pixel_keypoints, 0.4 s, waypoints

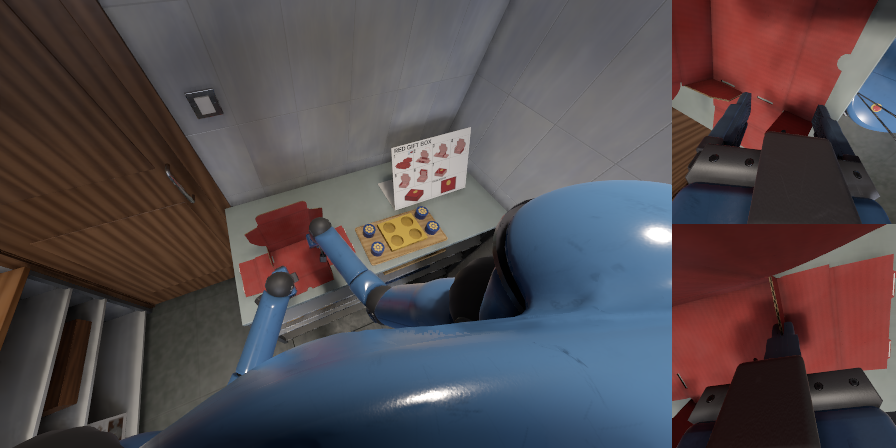R -74 86 966, -9 32 94, 93 -31 20, 2. L -183 215 845, -11 19 97, 44 89 -13, 80. Base. Camera 898, 0 -54 -84

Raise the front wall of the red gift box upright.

R484522518482534516483533514 L439602485446615488438576485 B500500500
